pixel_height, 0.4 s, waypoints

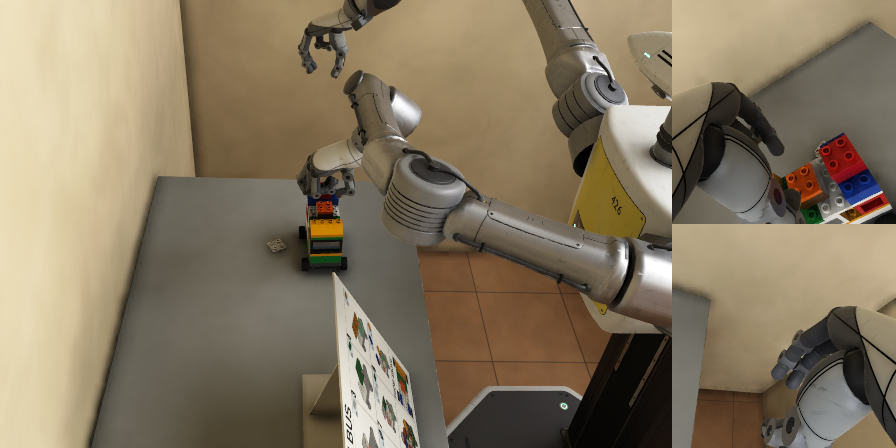R 16 789 1395, 0 100 0, -90 0 44, 37, tips 14 24 134, 26 77 135, 7 77 135, -11 43 71. L 31 918 1124, -3 100 4, 99 2 13, 21, tips 15 -24 122, 17 -77 124, 7 -47 80, -11 -43 71. Base. Camera 1076, 4 66 75, 100 -6 0

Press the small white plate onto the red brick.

R322068287500500500499t500500500i500500500m500501500r500500500 L325187177500500500501t500500500i500499500m500500500r500500501 B500500500
